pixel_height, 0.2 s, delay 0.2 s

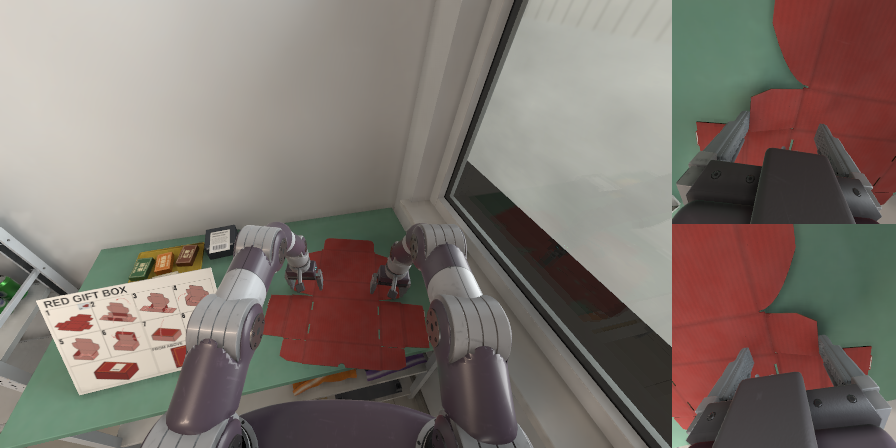R 181 829 516, -7 100 6, 99 8 -7, 94. L -107 829 540, 8 100 4, 99 -8 -9, 94. Base. Camera 871, 0 69 72, 100 0 0

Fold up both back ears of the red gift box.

R382286066501500519500 L310281067498500482500 B500500500
